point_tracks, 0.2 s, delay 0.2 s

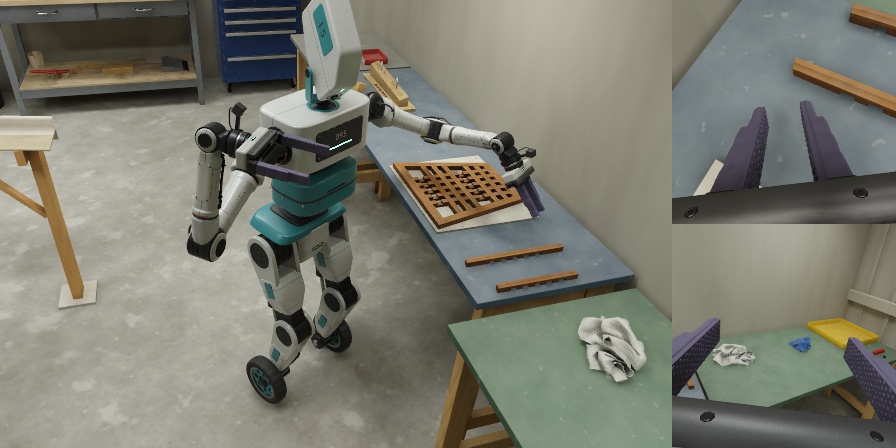R -49 -136 1278, 94 27 -19, -31 55 -77, 128. L 676 -45 1895, 49 87 11, -63 44 -64, 34. Base. Camera 1130, 4 -81 -58
0: (264.7, 150.3, 1.301)
1: (324.1, 148.5, 1.336)
2: (301.8, 179.2, 1.221)
10: (520.1, 178.5, 1.882)
11: (533.0, 213.1, 1.877)
12: (539.4, 206.4, 1.912)
base: (0.000, 0.000, 0.000)

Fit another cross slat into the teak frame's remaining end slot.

0: (264.6, 150.4, 1.301)
1: (324.0, 148.5, 1.336)
2: (301.8, 179.2, 1.221)
10: (517.3, 187.6, 1.813)
11: (535.6, 220.6, 1.821)
12: (537.3, 212.0, 1.862)
